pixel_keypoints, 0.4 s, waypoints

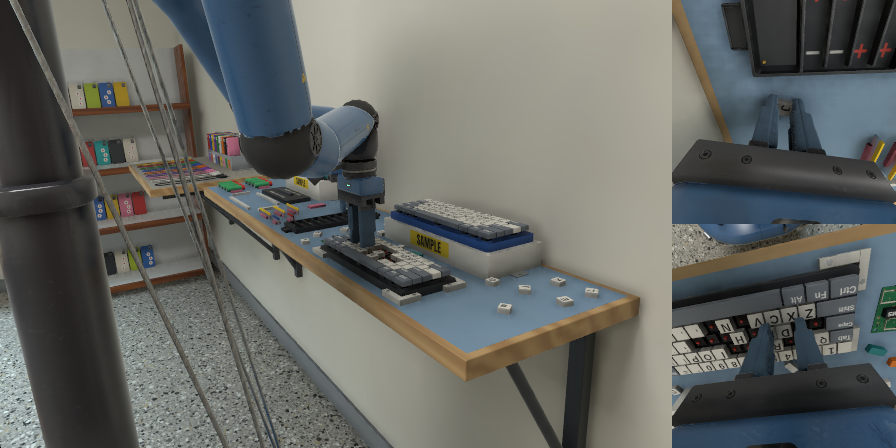R 51 28 952, 6 96 26, -45 -21 87, 27. L 32 -48 1338, 5 96 26, -97 11 -21, 17. Base. Camera 319, -6 -96 -26

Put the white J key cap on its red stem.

R525425488 L509393486505460487516459485 B500500500
